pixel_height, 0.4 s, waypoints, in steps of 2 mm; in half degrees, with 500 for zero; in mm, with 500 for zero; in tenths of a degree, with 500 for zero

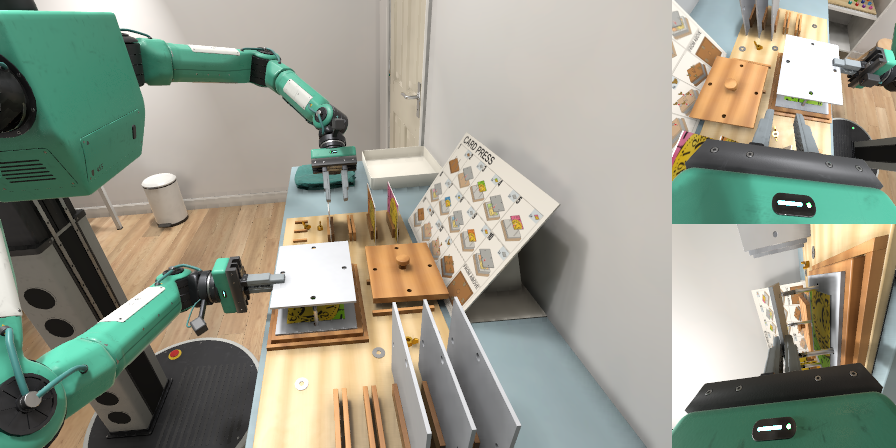R -147 456 550, 100 0 5, 0 100 0, 4. L -24 377 764, 3 68 -74, -100 0 -4, 30. Base. Camera 1360, -4 51 86, 100 7 0

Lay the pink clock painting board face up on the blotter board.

R279283449500500501496 L365177495487499499500 B500500500
